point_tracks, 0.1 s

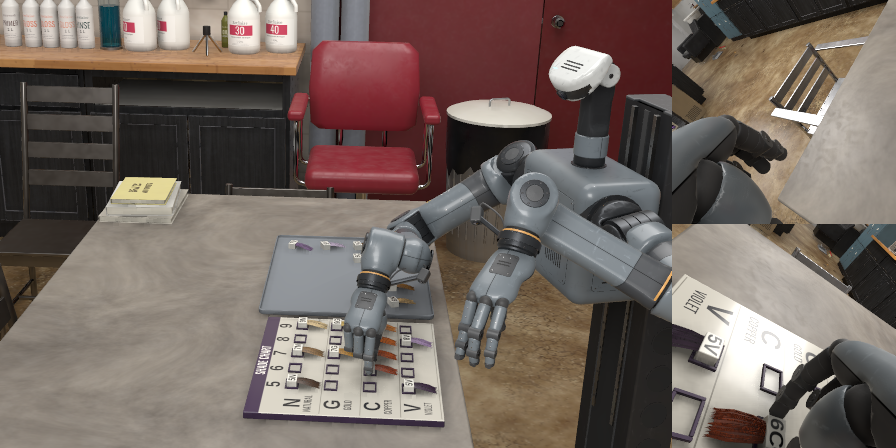R 61 261 1739, -4 95 31, -35 28 -89, 12, tips 16 26 124, 25 65 125, 6 45 63, -14 43 56. L 223 171 1385, -2 94 34, 54 -28 80, 96, tips 17 13 122, 29 -106 123, 6 -107 125, -18 -107 121. Base. Camera 1633, 2 -94 -34
0: (370.2, 302.8, 1.702)
1: (370.0, 358.1, 1.754)
2: (364.4, 365.2, 1.725)
3: (0.016, 0.026, 0.124)
4: (0.025, 0.065, 0.125)
5: (0.006, 0.045, 0.063)
6: (-0.014, 0.043, 0.056)
10: (489.8, 263.3, 1.344)
11: (498.9, 323.3, 1.431)
12: (467.1, 352.4, 1.339)
13: (0.017, 0.013, 0.122)
14: (0.029, -0.106, 0.123)
15: (0.006, -0.107, 0.125)
16: (-0.018, -0.107, 0.121)
base: (0.000, 0.000, 0.000)

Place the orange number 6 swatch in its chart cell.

0: (370.2, 300.2, 1.700)
1: (370.2, 355.5, 1.752)
2: (364.4, 363.0, 1.722)
3: (0.016, 0.025, 0.124)
4: (0.025, 0.068, 0.125)
10: (489.6, 263.4, 1.344)
11: (498.7, 323.4, 1.431)
12: (466.9, 352.5, 1.339)
